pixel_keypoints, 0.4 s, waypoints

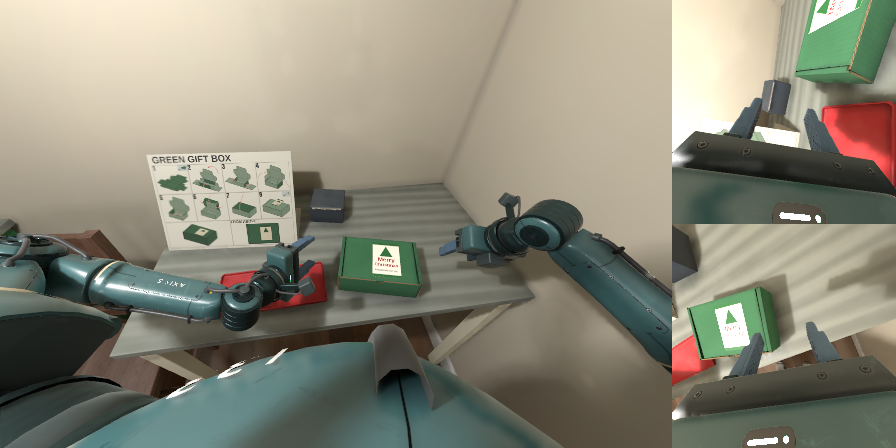R 288 70 530, -13 33 94, 98 18 7, 60. L -66 69 552, 45 -34 83, -3 92 39, 59. Base. Head 12 45. Camera 1367, 0 -71 -71

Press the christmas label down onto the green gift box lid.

R663523498606538499638547498 L440579500473561500472519500 B500500500 E500500
